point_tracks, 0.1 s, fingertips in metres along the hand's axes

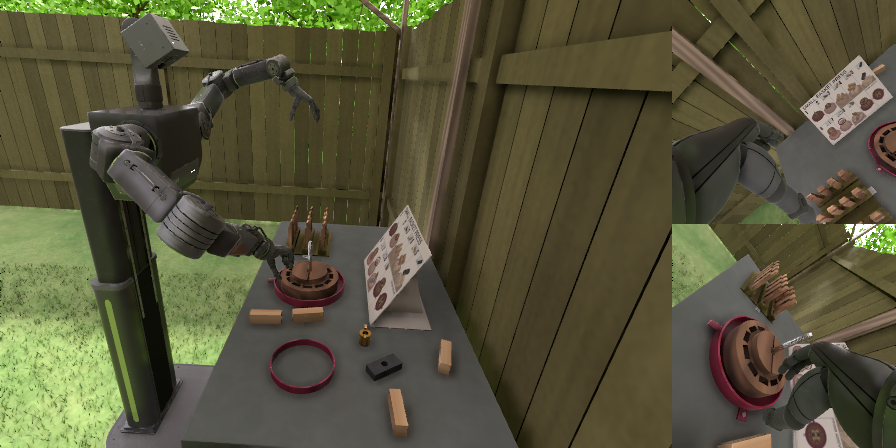R -163 148 1092, 30 87 40, 38 -49 78, 46, tips 12 10 104, 20 69 105, 5 69 105, -8 34 55, -18 33 50. L -121 -395 1308, -5 92 39, -100 -6 0, 81, tips 13 10 103, 18 -89 104, 3 -90 105, -11 -90 102, -24 -88 86. Base. Camera 715, 5 -92 -39
0: (269.0, 237.8, 1.044)
1: (277.8, 276.6, 1.067)
2: (288.3, 264.1, 1.118)
3 thumb: (0.012, 0.010, 0.104)
4 index: (0.020, 0.069, 0.105)
5 middle: (0.005, 0.069, 0.105)
6 ring: (-0.008, 0.034, 0.055)
7 little: (-0.018, 0.033, 0.050)
10: (303.4, 83.7, 1.261)
11: (289.4, 117.3, 1.308)
12: (316.1, 118.8, 1.308)
13 thumb: (0.013, 0.010, 0.103)
14 index: (0.018, -0.089, 0.104)
15 middle: (0.003, -0.090, 0.105)
16 ring: (-0.011, -0.090, 0.102)
17 little: (-0.024, -0.088, 0.086)
base: (0.000, 0.000, 0.000)

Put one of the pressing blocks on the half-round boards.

0: (253.7, 254.8, 1.026)
1: (266.5, 293.8, 1.043)
2: (273.5, 280.6, 1.101)
3 thumb: (0.013, 0.010, 0.104)
6 ring: (-0.009, 0.034, 0.056)
7 little: (-0.018, 0.033, 0.051)
10: (303.3, 83.7, 1.261)
11: (289.4, 117.3, 1.308)
12: (316.1, 118.8, 1.308)
